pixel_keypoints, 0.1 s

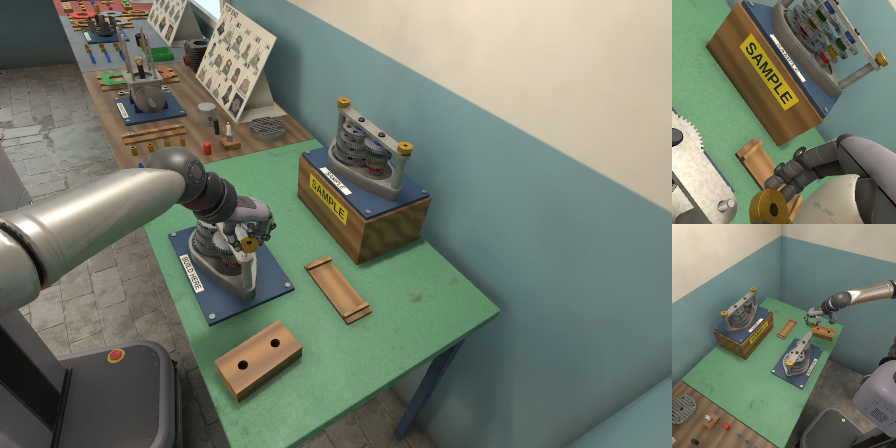R -147 29 639, -10 74 66, 78 -36 52, 23, tips 12 20 104, 20 55 105, 5 56 106, -8 36 47. Base. Camera 636, 10 -74 -67

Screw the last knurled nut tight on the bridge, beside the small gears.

R405438528401526531416517519t500512497i499496499m499493498r500500500 B500500500
